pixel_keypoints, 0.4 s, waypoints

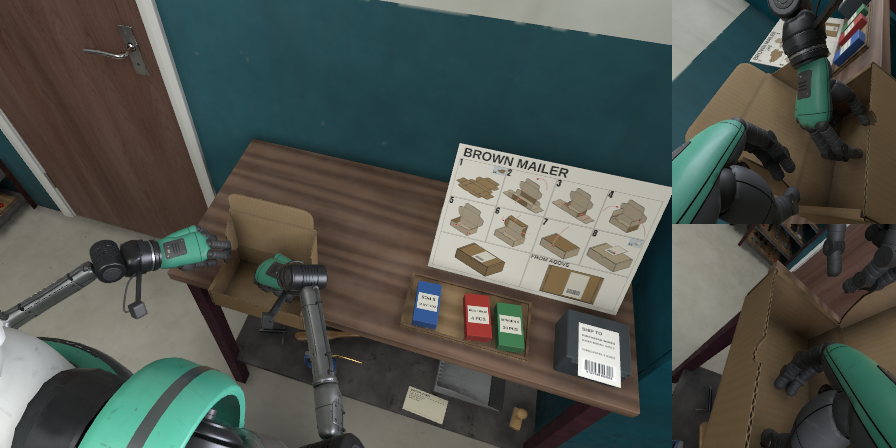R -132 154 1068, 9 48 87, -82 -47 34, 42, tips 15 19 124, 24 75 125, 7 76 126, -10 40 66, -22 39 60. L -253 76 1006, 33 20 92, -88 41 23, 14, tips 16 -36 121, 23 -65 124, 6 -64 123, -10 -40 64, -21 -39 57. Base. Camera 1737, -1 -61 -79

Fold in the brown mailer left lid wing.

R431574511455617507431593511t500495501i502511501m500501500r500500500l500500500 L335545493357571492378566490t499512503i501496501m500495503r500500502l500500502 B500500500
